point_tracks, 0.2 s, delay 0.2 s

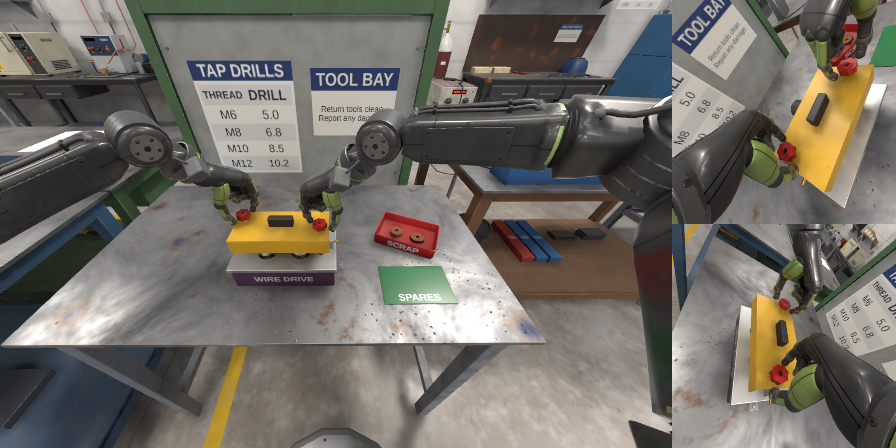R -33 -5 488, -1 76 65, -88 -31 35, 24, tips 15 20 124, 15 74 126, 7 43 71, -10 41 61, -22 40 56. L -212 -24 513, 1 76 65, -58 53 -62, 25, tips 15 -19 124, 15 -75 125, 6 -44 70, -10 -41 61, -22 -40 55. Base. Head 0 40. Camera 1318, 0 -76 -64
0: (317.5, 170.2, 0.410)
1: (328.8, 224.1, 0.480)
2: (311.1, 217.8, 0.496)
3: (0.015, 0.020, 0.124)
4: (0.015, 0.074, 0.126)
5: (0.007, 0.043, 0.071)
6: (-0.010, 0.041, 0.061)
7: (-0.022, 0.040, 0.056)
10: (224.7, 162.9, 0.436)
11: (233.2, 217.4, 0.499)
12: (249.7, 207.5, 0.527)
13: (0.015, -0.019, 0.124)
14: (0.015, -0.075, 0.125)
15: (0.006, -0.044, 0.070)
16: (-0.010, -0.041, 0.061)
17: (-0.022, -0.040, 0.055)
base: (0.000, 0.000, 0.000)
head: (0.000, 0.698)

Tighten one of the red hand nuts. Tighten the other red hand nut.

0: (337.9, 171.5, 0.407)
1: (346.2, 225.5, 0.477)
2: (327.8, 219.1, 0.493)
5: (0.007, 0.044, 0.074)
6: (-0.010, 0.041, 0.063)
7: (-0.022, 0.040, 0.057)
10: (212.4, 170.2, 0.408)
11: (223.1, 226.9, 0.472)
12: (241.1, 215.9, 0.499)
14: (0.015, -0.074, 0.125)
15: (0.006, -0.044, 0.074)
16: (-0.010, -0.040, 0.065)
17: (-0.021, -0.039, 0.059)
